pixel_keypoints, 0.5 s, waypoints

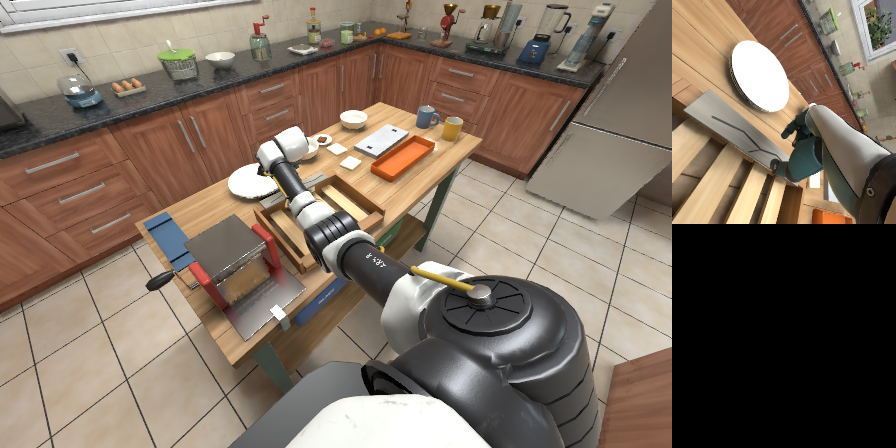R -143 -156 872, 23 51 83, -63 -57 53, 23, tips 15 21 124, 15 73 125, 7 44 74, -10 40 66, -22 39 59. Base. Head -41 48. Camera 656, 0 -67 -74

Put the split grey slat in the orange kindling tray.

R443392500464439488451422512t500474500i506527500m498525544r500500500l500500500 B500500500 E501500
